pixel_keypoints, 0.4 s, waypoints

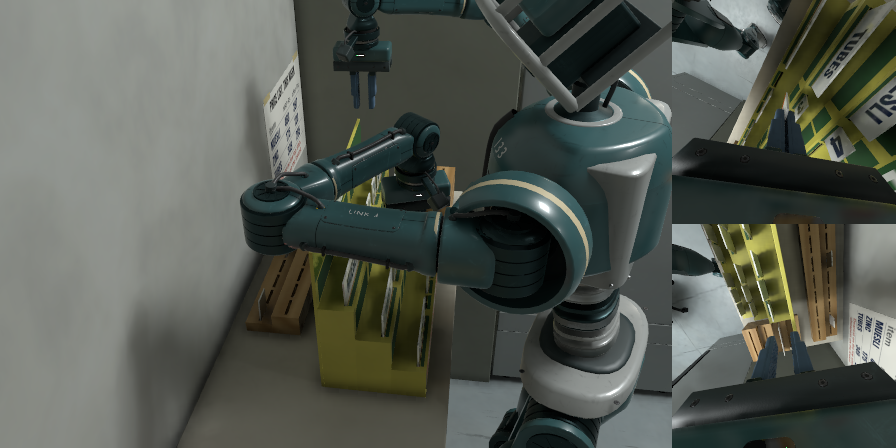R 58 -250 1391, 6 83 55, -98 -6 19, 20. L 142 20 1219, 7 78 63, -99 13 -6, 2. Base. Camera 922, -6 -83 -56

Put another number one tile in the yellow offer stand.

R525231500 L590496535585569536593570533 B500500500
